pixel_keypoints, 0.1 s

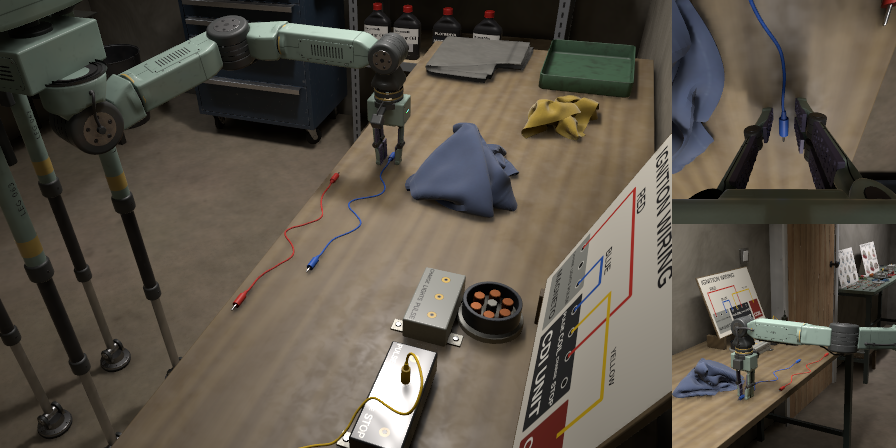R 125 -159 1406, 7 78 62, -91 -21 36, 28. Base. Camera 712, -5 -81 -58

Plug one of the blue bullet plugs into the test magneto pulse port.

R552328500556398504549396497
